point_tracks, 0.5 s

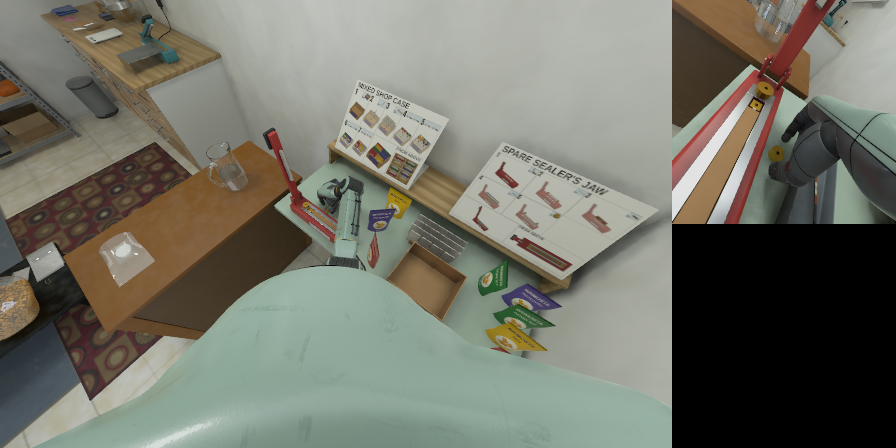R -39 -81 1051, 0 51 86, -67 -64 38, 26, tips 20 25 149, 20 87 150, 8 52 90, -13 49 79. Camera 1644, 0 -51 -86
0: (325.8, 189.4, 0.948)
1: (329.9, 208.7, 1.043)
2: (323.6, 202.8, 1.060)
3: (0.020, 0.025, 0.149)
4: (0.020, 0.087, 0.150)
5: (0.008, 0.052, 0.090)
6: (-0.013, 0.049, 0.079)

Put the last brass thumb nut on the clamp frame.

0: (326.1, 191.6, 0.961)
1: (330.2, 210.5, 1.055)
2: (323.9, 204.7, 1.073)
4: (0.019, 0.087, 0.150)
5: (0.008, 0.053, 0.089)
